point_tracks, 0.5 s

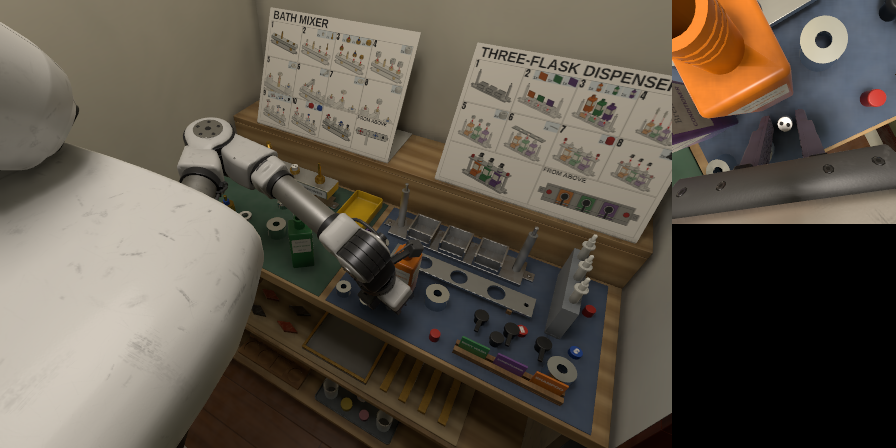R 112 154 775, 30 47 83, 69 49 -53, 29. Camera 676, -1 -72 -69
0: (377.2, 278.3, 0.675)
1: (380.6, 291.6, 0.788)
2: (399.0, 306.0, 0.762)

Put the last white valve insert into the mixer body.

0: (376.2, 276.3, 0.666)
1: (383.7, 293.0, 0.773)
2: (394.4, 301.3, 0.758)
